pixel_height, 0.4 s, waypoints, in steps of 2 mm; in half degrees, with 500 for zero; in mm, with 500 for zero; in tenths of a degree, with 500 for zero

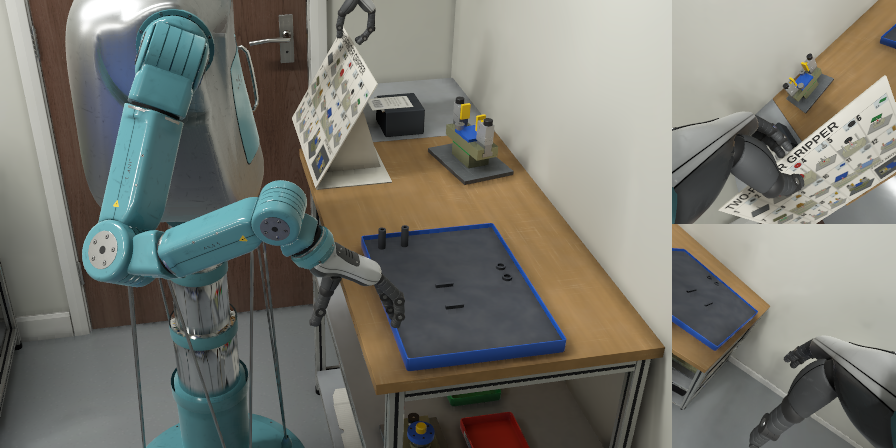R 21 795 1039, 0 100 0, 100 0 7, 96, tips 15 -12 123, 21 106 124, 4 106 125. L 29 724 2089, -34 94 -7, -91 -34 -22, 36, tips 16 -21 124, 24 -72 125, 7 -72 126. Base. Camera 1888, 0 52 85, 100 1 0

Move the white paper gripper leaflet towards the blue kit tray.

R354316547 L367038575494505520501t500500500i500500501m500500500 B500500500
